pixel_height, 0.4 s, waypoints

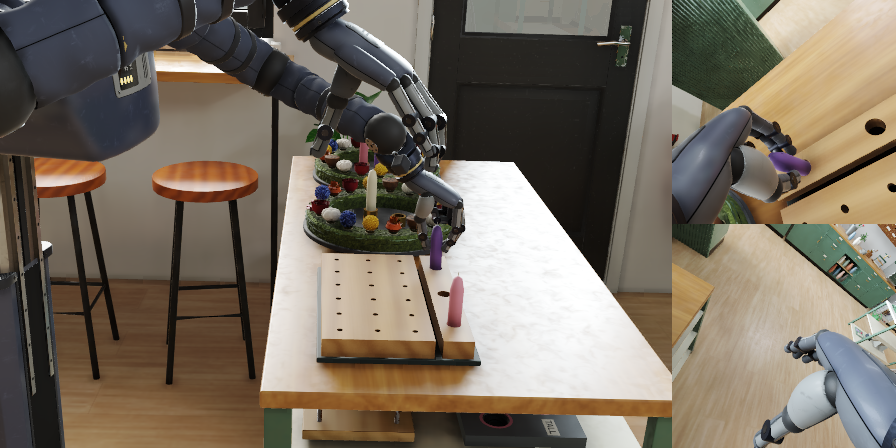R 48 230 846, 0 100 0, 98 0 -18, 96, tips 15 -12 123, 21 106 124, 4 106 125, -13 107 122, -28 104 102. L 202 552 1420, 0 100 0, -100 0 -3, 17, tips 15 -27 125, 24 -59 126, 7 -59 126, -10 -40 66, -21 -39 60. Base. Camera 640, 1 34 94, 100 -3 0

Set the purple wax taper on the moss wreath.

R374150410t500500500 L438227117500500500483t501487497i499507498m499504497r500500495l501498495 B500500500
